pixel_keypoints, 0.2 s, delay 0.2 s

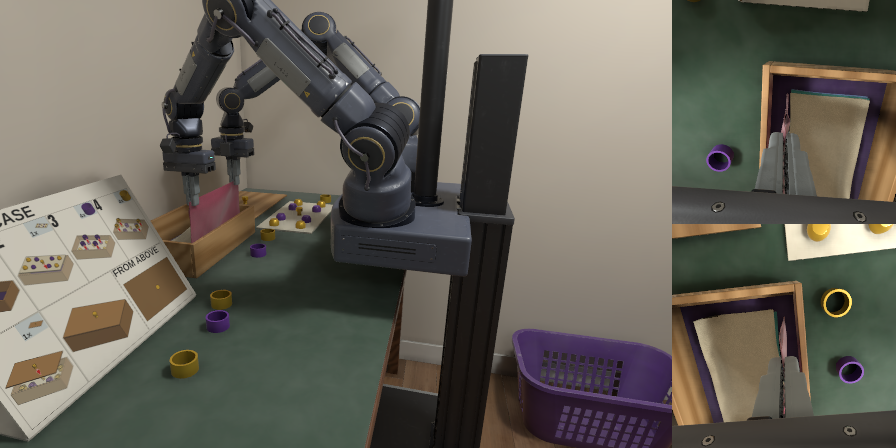R -293 -126 1263, -2 95 32, 97 10 -24, 2. L -347 -58 1059, -2 95 31, -97 -9 23, 2. Base. Camera 464, 2 -95 -32

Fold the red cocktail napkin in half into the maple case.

R398386507398448506403448507 L355408508357481507362482508 B500500500
